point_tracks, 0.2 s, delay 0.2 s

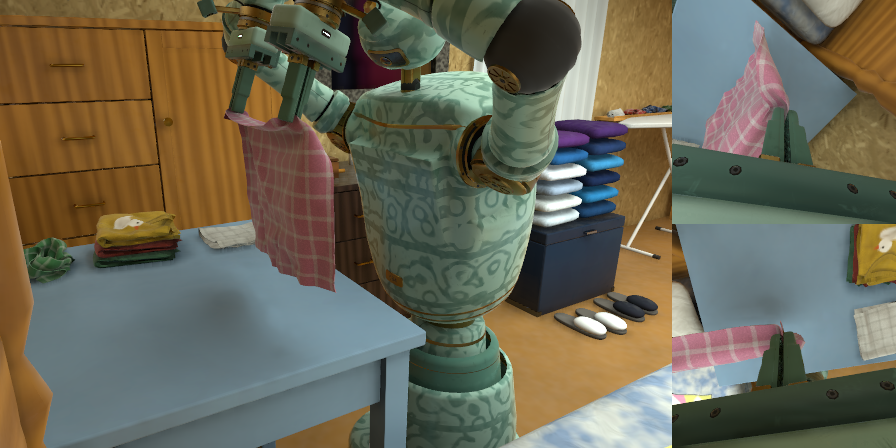R -165 -200 837, -28 95 13, -51 -26 82, 2. L -60 -146 657, -27 96 12, -57 -6 -82, 3. Base. Camera 1204, -1 -95 -30
0: (254.9, 32.5, 0.822)
1: (238.9, 104.4, 0.828)
2: (234.3, 103.6, 0.846)
10: (313.7, 20.9, 0.643)
11: (283.9, 110.1, 0.648)
12: (295.1, 114.3, 0.666)
base: (0.000, 0.000, 0.000)

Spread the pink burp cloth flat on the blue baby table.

0: (272.2, 49.7, 0.846)
1: (257.6, 119.8, 0.853)
2: (252.9, 118.7, 0.871)
10: (334.2, 43.4, 0.666)
11: (306.0, 129.7, 0.671)
12: (316.8, 133.2, 0.691)
